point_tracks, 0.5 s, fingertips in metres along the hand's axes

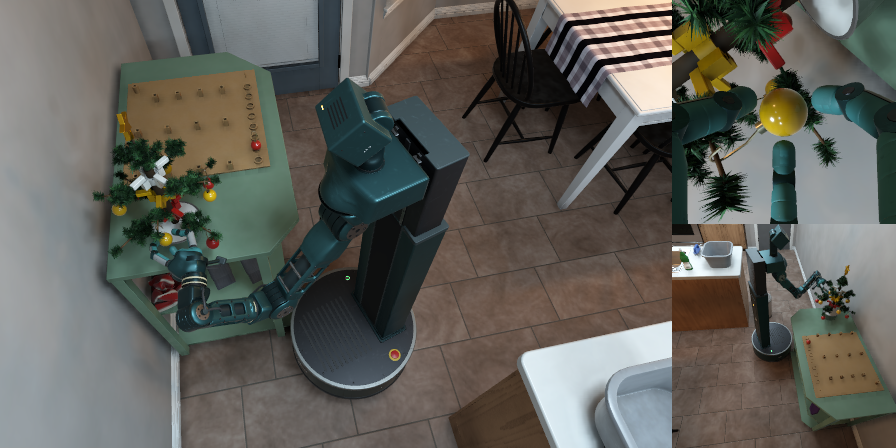R -447 50 1192, -65 -48 58, -58 81 2, 45, tips 0 -31 152, 27 16 153, -27 15 153. Base. Camera 2048, 2 -53 -85
0: (188.6, 265.8, 1.122)
1: (174.9, 231.8, 1.191)
2: (160.9, 251.6, 1.192)
3 thumb: (0.000, -0.031, 0.152)
4 index: (0.027, 0.016, 0.153)
5 middle: (-0.027, 0.015, 0.153)
base: (0.000, 0.000, 0.000)

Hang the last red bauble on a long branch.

0: (194.8, 273.5, 1.101)
1: (180.5, 238.4, 1.171)
2: (166.2, 258.5, 1.172)
5 middle: (-0.027, 0.016, 0.153)
